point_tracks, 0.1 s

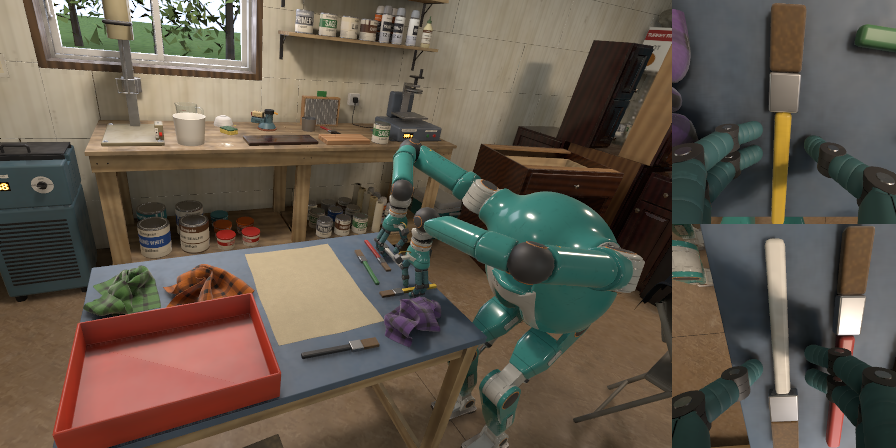R 193 95 1328, -11 88 46, -93 8 -37, 36, tips 0 -27 146, 12 26 147, -12 26 147. L 231 195 1145, -11 88 46, -35 -46 81, 35, tips 0 26 145, 12 -26 146, -12 -26 146. Base. Camera 689, 11 -88 -46
0: (394.8, 220.0, 1.273)
1: (395.3, 248.6, 1.339)
2: (381.8, 250.2, 1.318)
3: (0.000, -0.027, 0.146)
4: (0.012, 0.026, 0.147)
5: (-0.012, 0.026, 0.147)
10: (417.4, 253.3, 1.090)
11: (404.9, 280.7, 1.168)
12: (414.1, 291.5, 1.123)
13: (0.000, 0.026, 0.145)
14: (0.012, -0.026, 0.146)
15: (-0.012, -0.026, 0.146)
base: (0.000, 0.000, 0.000)

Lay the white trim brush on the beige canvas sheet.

0: (394.7, 220.2, 1.273)
1: (394.3, 248.9, 1.338)
2: (382.6, 250.3, 1.320)
3: (0.000, -0.021, 0.146)
4: (0.012, 0.021, 0.147)
5: (-0.012, 0.021, 0.147)
10: (416.9, 255.0, 1.093)
11: (405.7, 283.6, 1.164)
12: (412.4, 291.5, 1.132)
13: (0.000, 0.022, 0.146)
14: (0.012, -0.022, 0.147)
15: (-0.012, -0.022, 0.147)
